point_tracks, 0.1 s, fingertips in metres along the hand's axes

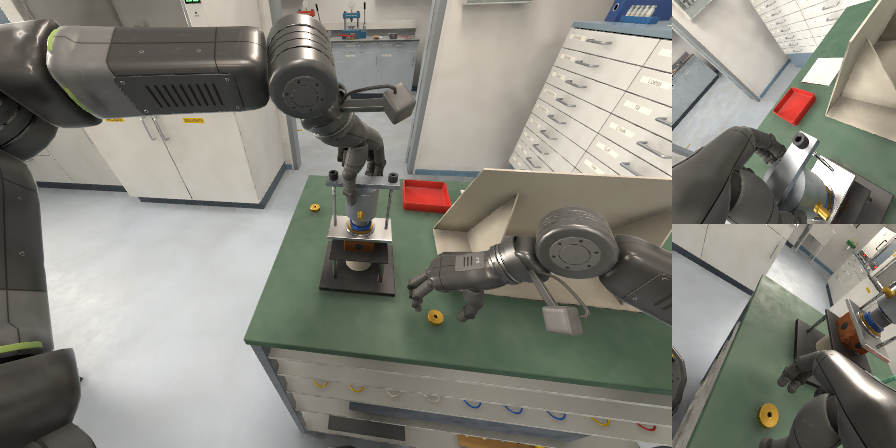R 187 152 451, 2 75 66, -93 -23 29, 59, tips 16 10 124, 24 83 125, 6 84 125, -10 41 66, -21 40 59. L 46 -62 439, 5 76 64, -56 55 -61, 50, tips 15 -13 124, 24 -79 126, 6 -78 125, -10 -42 56, -22 -42 51. Base. Head 18 37. Camera 463, -3 -75 -66
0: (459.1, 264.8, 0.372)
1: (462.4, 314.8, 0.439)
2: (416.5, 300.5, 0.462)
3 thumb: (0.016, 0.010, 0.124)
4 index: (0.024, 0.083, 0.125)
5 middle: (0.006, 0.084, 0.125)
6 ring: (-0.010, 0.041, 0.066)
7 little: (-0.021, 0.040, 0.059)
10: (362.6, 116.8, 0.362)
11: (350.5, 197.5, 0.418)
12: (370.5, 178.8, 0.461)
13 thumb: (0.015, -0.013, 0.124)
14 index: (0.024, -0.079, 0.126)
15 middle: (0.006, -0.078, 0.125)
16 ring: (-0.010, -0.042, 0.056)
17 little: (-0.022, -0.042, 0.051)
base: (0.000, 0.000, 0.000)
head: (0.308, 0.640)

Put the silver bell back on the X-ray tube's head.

0: (459.1, 264.8, 0.372)
1: (462.5, 314.8, 0.439)
2: (416.5, 300.5, 0.463)
10: (361.8, 125.4, 0.370)
11: (352.3, 201.3, 0.430)
12: (367.9, 186.5, 0.464)
13 thumb: (0.017, -0.043, 0.118)
14 index: (0.023, -0.063, 0.123)
15 middle: (0.006, -0.063, 0.121)
16 ring: (-0.011, -0.042, 0.056)
